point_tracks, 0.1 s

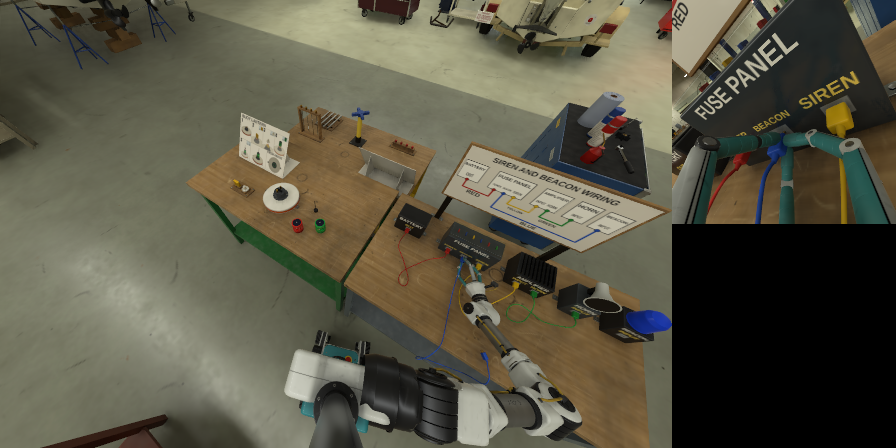R 663 191 1153, 11 -67 73, 30 72 62, 6, tips 0 -11 198, 5 2 197, -7 9 199. Base. Camera 1124, 0 -54 -84
0: (471.5, 280.1, 1.066)
1: (463.8, 258.5, 1.145)
2: (463.6, 261.6, 1.161)
3: (0.000, -0.011, 0.198)
4: (0.005, 0.002, 0.197)
5: (-0.007, 0.009, 0.199)
base: (0.000, 0.000, 0.000)

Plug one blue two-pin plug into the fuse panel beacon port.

0: (471.7, 278.6, 1.070)
1: (464.0, 256.5, 1.146)
2: (463.6, 260.9, 1.170)
3: (0.000, 0.008, 0.191)
4: (-0.014, -0.008, 0.188)
5: (0.017, -0.010, 0.187)
